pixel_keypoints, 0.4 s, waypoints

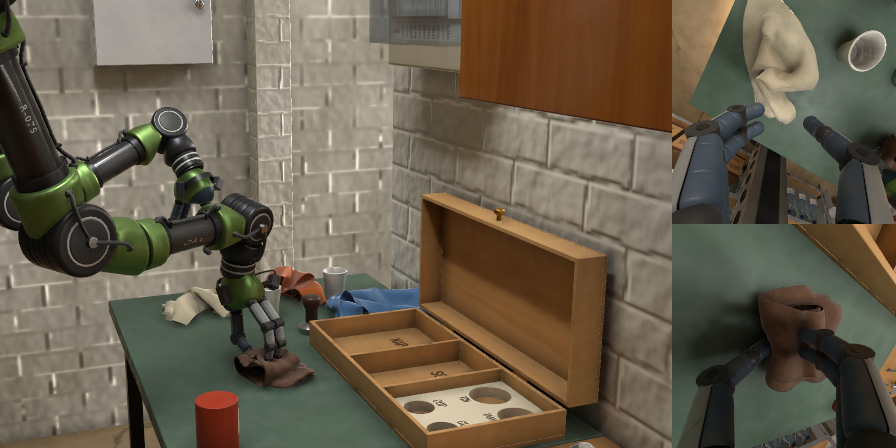R -125 223 1511, 34 94 -9, 66 -31 -68, 28, tips 0 -22 146, 12 23 146, -12 23 147. L -281 41 1773, 1 98 22, 80 13 -59, 43, tips 0 30 146, 12 -29 146, -12 -29 147. Base. Camera 586, 0 -97 -23

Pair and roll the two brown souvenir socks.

R405598499423699495432694504t500508500i500494500m500492500 L358441501371532501352526499t500501500i500499500 B500500500
